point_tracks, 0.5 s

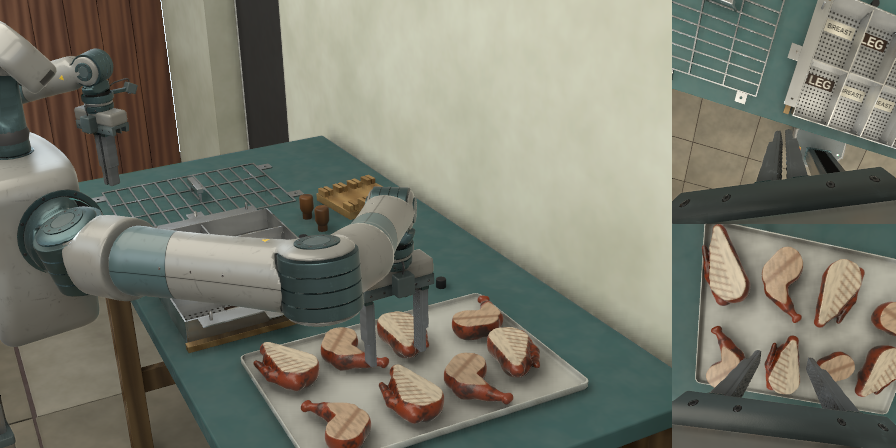R 101 213 1563, 5 92 40, 90 -22 38, 83. L -511 -103 2105, 7 92 40, 78 20 -60, 7. Base. Camera 929, -5 -91 -40
0: (392.5, 286.1, 1.515)
1: (367.6, 357.4, 1.544)
2: (421.0, 340.9, 1.583)
10: (102.0, 127.6, 2.057)
11: (114.4, 179.0, 2.097)
12: (107.0, 177.0, 2.113)
base: (0.000, 0.000, 0.000)

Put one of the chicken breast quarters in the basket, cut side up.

0: (392.9, 291.5, 1.520)
1: (368.1, 362.5, 1.548)
2: (421.3, 345.8, 1.587)
10: (70.0, 125.4, 2.086)
11: (82.4, 176.2, 2.126)
12: (74.9, 173.9, 2.143)
